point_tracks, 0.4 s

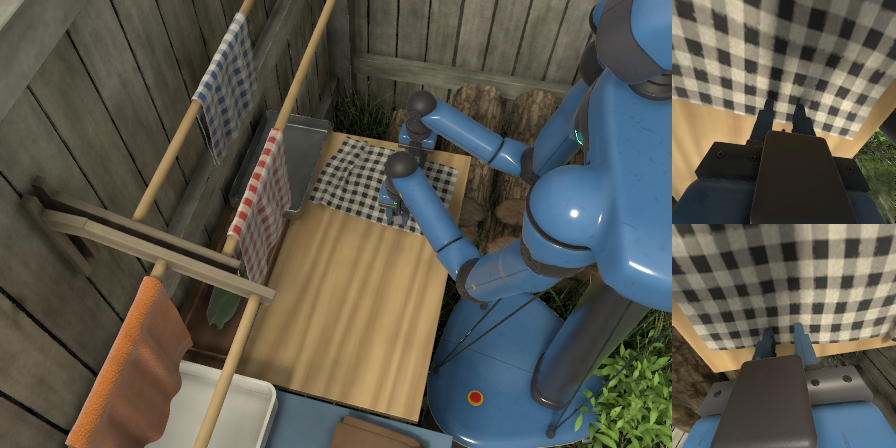R 221 -176 1758, 4 53 85, -96 -22 18, 29. L 162 -16 1665, 5 52 85, 96 21 -18, 29. Base. Camera 1423, -5 -53 -85
0: (417.5, 131.7, 1.657)
1: (423.2, 161.5, 1.754)
2: (405.9, 158.0, 1.763)
10: (398.6, 191.2, 1.563)
11: (406.0, 219.0, 1.661)
12: (387.7, 215.1, 1.670)
base: (0.000, 0.000, 0.000)

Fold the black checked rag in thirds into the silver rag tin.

0: (416.4, 132.4, 1.661)
1: (421.6, 162.0, 1.759)
2: (405.4, 158.7, 1.767)
10: (397.8, 192.1, 1.566)
11: (404.8, 219.7, 1.664)
12: (387.6, 216.0, 1.672)
